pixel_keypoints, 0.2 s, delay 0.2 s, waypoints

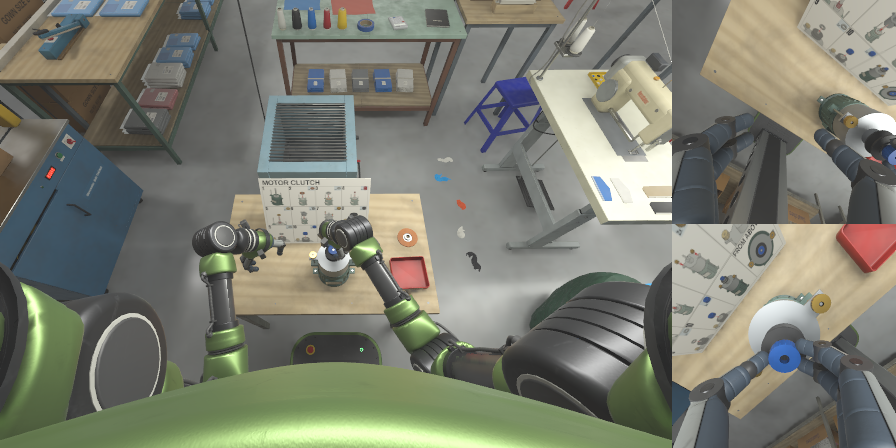R -9 83 898, 0 46 89, 75 59 -30, 28, tips 0 -24 146, 12 21 147, -12 20 147. L -212 106 827, 0 45 89, 87 -45 23, 66, tips 0 42 145, 12 -41 147, -12 -41 147. Base. Head 0 63. Camera 1824, 0 -45 -89

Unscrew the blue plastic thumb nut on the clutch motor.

R496513500492537490501534510t500523491i500484494m500485495 L420527501443540501417559501t500500500i500500500m500500500 B500500500
